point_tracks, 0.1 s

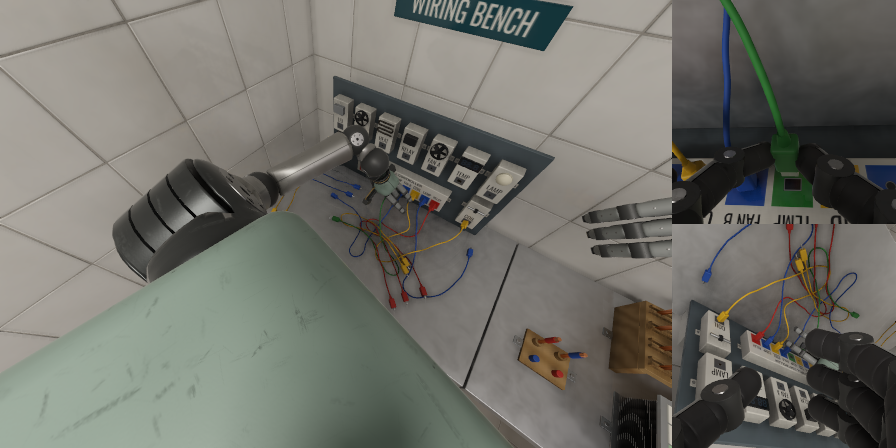R 392 11 316, -25 17 95, -96 7 -26, 27, tips 0 -23 145, 23 21 146, 0 21 146, -23 21 146. L 192 -114 815, 38 22 90, -66 -61 43, 10, tips 0 16 144, 23 -83 144, 0 -12 145, -23 -75 146. Base. Camera 1571, 0 -54 -84
0: (803.1, 212.7, 0.202)
1: (623.1, 229.7, 0.322)
2: (601.9, 232.4, 0.310)
3: (0.000, -0.023, 0.145)
4: (0.023, 0.021, 0.146)
5: (0.000, 0.021, 0.146)
6: (-0.023, 0.021, 0.146)
10: (381.5, 178.3, 0.708)
11: (384.7, 189.3, 0.822)
12: (391.0, 193.9, 0.809)
13: (0.000, 0.016, 0.144)
14: (0.023, -0.083, 0.144)
15: (0.000, -0.012, 0.145)
16: (-0.023, -0.075, 0.146)
base: (0.000, 0.000, 0.000)

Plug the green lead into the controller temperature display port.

0: (802.9, 212.8, 0.202)
1: (623.0, 229.7, 0.322)
2: (601.9, 232.4, 0.310)
3: (0.000, -0.023, 0.144)
4: (0.023, 0.022, 0.146)
5: (0.000, 0.022, 0.146)
6: (-0.023, 0.022, 0.146)
10: (382.0, 178.0, 0.709)
11: (386.2, 189.7, 0.821)
12: (390.4, 192.8, 0.813)
13: (0.000, 0.000, 0.138)
14: (0.023, -0.087, 0.141)
15: (0.000, 0.011, 0.134)
